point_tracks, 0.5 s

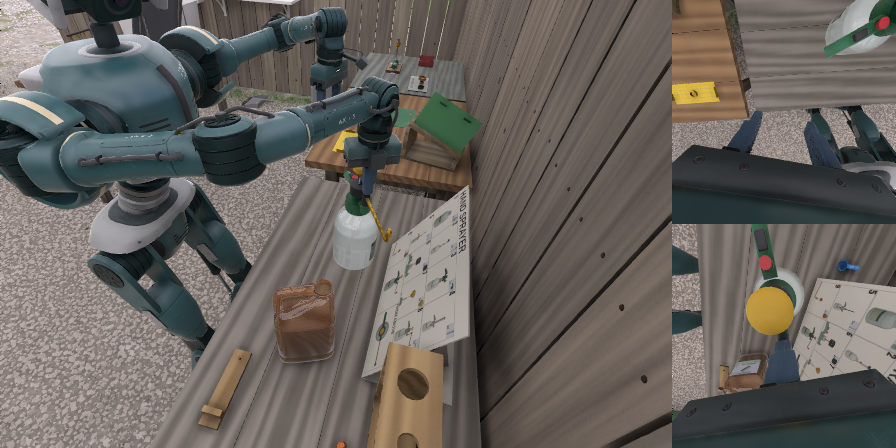R 72 -81 767, -3 74 68, 98 -12 18, 0. L -21 -322 940, -5 73 68, -52 56 -64, 59. Base. Camera 746, 3 -74 -68
0: (372.3, 139.4, 0.685)
1: (362.4, 187.7, 0.765)
2: (370.8, 186.8, 0.768)
10: (328.9, 61.5, 0.858)
11: (319.5, 112.1, 0.915)
12: (334.8, 102.2, 0.966)
base: (0.000, 0.000, 0.000)

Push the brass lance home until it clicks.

0: (372.1, 141.5, 0.689)
1: (362.2, 189.3, 0.768)
2: (370.6, 188.4, 0.772)
10: (328.9, 61.5, 0.859)
11: (319.5, 112.1, 0.915)
12: (334.8, 102.3, 0.966)
